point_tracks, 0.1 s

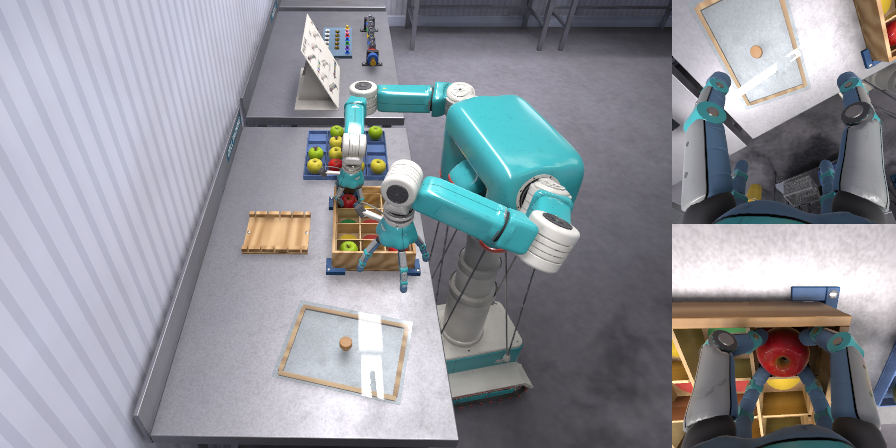R 41 -81 1597, -5 70 71, 72 -47 52, 48, tips 0 -30 123, 29 0 123, 0 31 123, -31 0 123. L 124 82 1061, 0 74 67, -20 -66 73, 126, tips 0 73 123, 73 0 123, 0 -73 123, -73 0 123. Base. Camera 1067, 0 -74 -67
0: (350.4, 169.2, 1.512)
1: (340.1, 202.8, 1.579)
2: (354.9, 193.5, 1.614)
3: (0.000, -0.030, 0.123)
4: (0.029, 0.000, 0.123)
5: (0.000, 0.031, 0.123)
6: (-0.031, 0.000, 0.123)
10: (397.1, 219.7, 0.981)
11: (383.3, 238.3, 1.114)
12: (402.6, 286.7, 1.008)
13: (0.000, 0.073, 0.123)
14: (0.073, 0.000, 0.123)
15: (0.000, -0.073, 0.123)
16: (-0.073, 0.000, 0.123)
base: (0.000, 0.000, 0.000)

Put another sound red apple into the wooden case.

0: (350.5, 169.6, 1.512)
1: (341.8, 202.1, 1.584)
2: (353.4, 194.9, 1.611)
3: (0.000, -0.015, 0.117)
4: (0.009, -0.001, 0.114)
5: (0.002, 0.009, 0.115)
6: (-0.011, -0.001, 0.116)
10: (397.1, 219.7, 0.981)
11: (383.3, 238.2, 1.114)
12: (402.7, 286.7, 1.008)
